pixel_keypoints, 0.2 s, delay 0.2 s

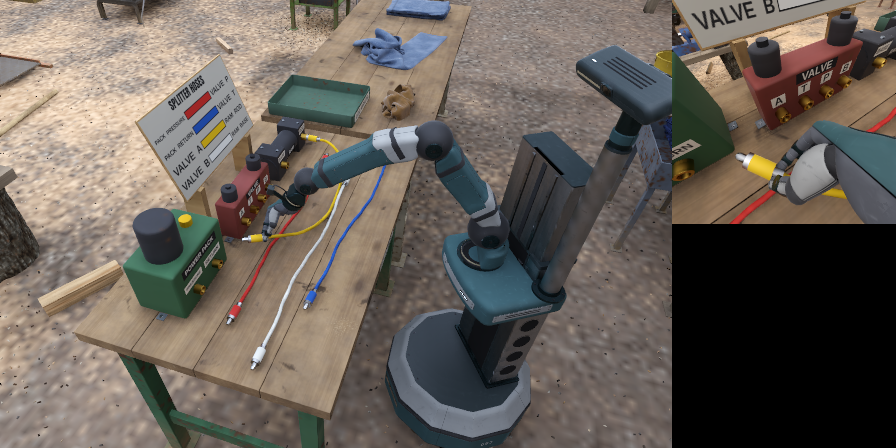R -214 37 1404, -41 91 8, -33 -23 91, 1, tips 15 35 124, 16 58 125, 7 45 63. Base. Camera 1872, 0 -73 -68

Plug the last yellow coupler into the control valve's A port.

R464459519442506522443506517t504529486i506471486m500500500 B500500500
